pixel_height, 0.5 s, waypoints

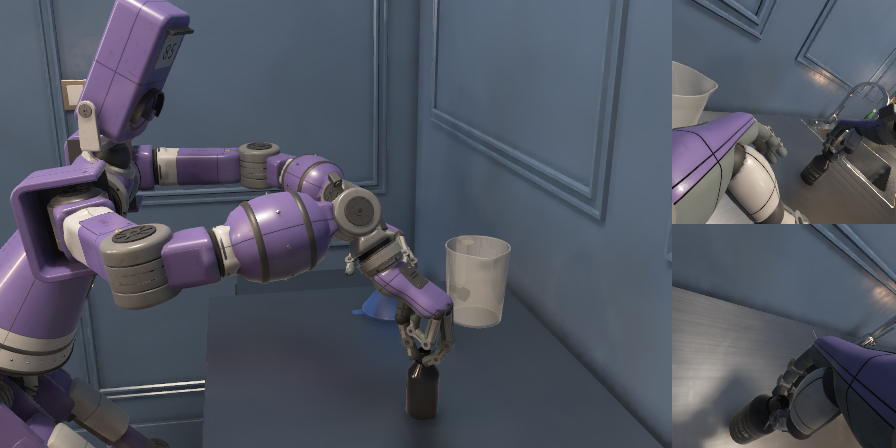R 119 481 909, 0 100 0, 89 0 -46, 10, tips 15 33 124, 24 60 125, 6 56 125, -10 43 56. L 63 445 1139, -24 45 -86, -96 0 27, 70, tips 15 -4 125, 21 -89 125, 4 -89 125, -12 -90 122. Camera 585, 0 30 95, 100 1 0

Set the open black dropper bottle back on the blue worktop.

R423353102500500500505t500497500i500503500m500502500r500500500 L374270139t500500500i500499500m500500500r500500500
